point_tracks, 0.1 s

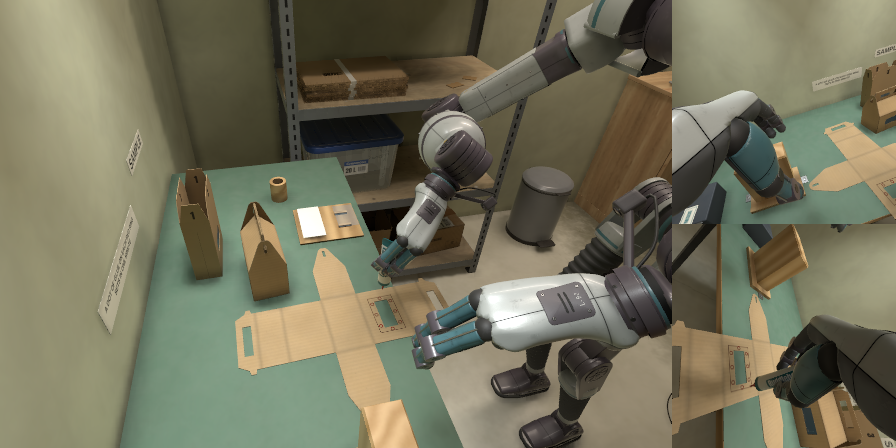R 108 78 837, -46 61 64, -43 47 -77, 14, tips 21 40 153, 30 76 154, 5 73 154. L 157 142 491, -27 55 79, 95 2 32, 90, tips 21 -3 153, 30 -113 155, 6 -113 154. Base. Camera 697, 0 -78 -62
0: (422.8, 225.7, 0.760)
1: (390.3, 256.7, 0.850)
2: (384.7, 265.7, 0.824)
3: (0.021, 0.040, 0.153)
4: (0.030, 0.076, 0.154)
5: (0.005, 0.073, 0.154)
10: (530.2, 301.3, 0.396)
11: (502.6, 337.4, 0.508)
12: (425.0, 344.3, 0.473)
13: (0.021, -0.003, 0.153)
14: (0.030, -0.113, 0.155)
15: (0.006, -0.113, 0.154)
base: (0.000, 0.000, 0.000)

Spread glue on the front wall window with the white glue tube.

0: (419.3, 234.1, 0.771)
1: (386.5, 265.6, 0.856)
2: (383.2, 271.1, 0.840)
3: (0.022, 0.047, 0.151)
4: (0.029, 0.071, 0.153)
5: (0.006, 0.071, 0.153)
10: (530.4, 301.1, 0.396)
11: (502.6, 337.2, 0.508)
12: (425.3, 344.1, 0.473)
14: (0.030, -0.114, 0.155)
